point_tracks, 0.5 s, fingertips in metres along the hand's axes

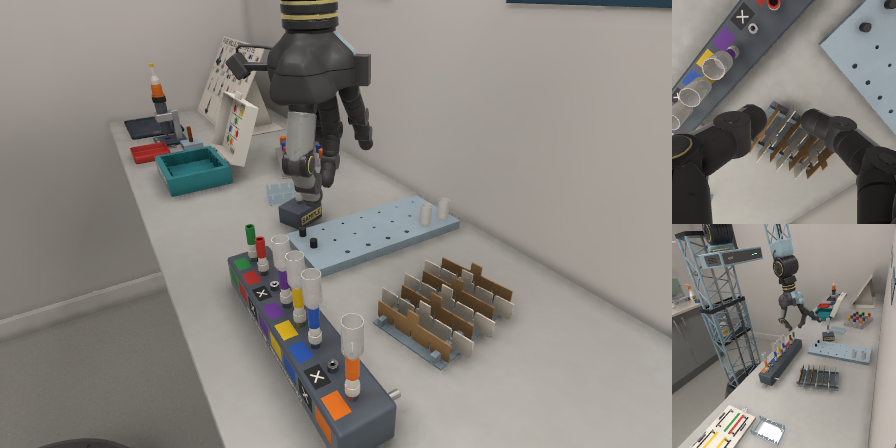R -21 -57 536, 3 85 53, 31 -51 80, 28, tips 0 -27 176, 30 116 164, 0 25 178, -30 120 161. Base. Camera 434, -2 -87 -50
0: (312.8, 82.0, 0.473)
1: (312.0, 186.5, 0.517)
2: (324.8, 170.5, 0.556)
3 thumb: (0.000, -0.027, 0.176)
4 index: (0.030, 0.116, 0.164)
5 middle: (0.000, 0.025, 0.178)
6 ring: (-0.030, 0.120, 0.161)
base: (0.000, 0.000, 0.000)

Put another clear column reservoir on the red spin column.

0: (371.6, 97.1, 0.561)
1: (370.2, 185.4, 0.605)
2: (370.3, 171.2, 0.645)
4 index: (0.030, 0.125, 0.156)
6 ring: (-0.030, 0.124, 0.157)
